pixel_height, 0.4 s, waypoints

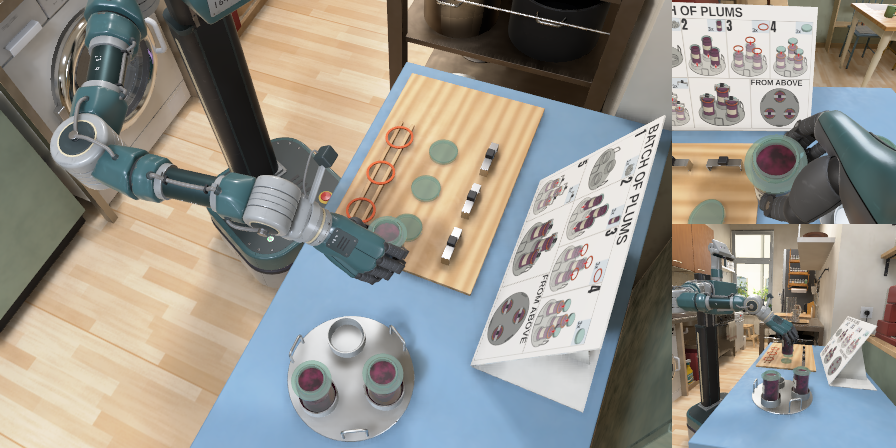R -8 881 491, 39 83 40, 72 0 -70, 48, tips 16 13 124, 21 78 125, 4 76 125, -12 70 121, -28 72 109. Camera 1052, -9 85 52, 99 10 0

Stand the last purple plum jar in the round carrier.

R348296148500501500486t501522497i500486498m500493498r500500500l500500500
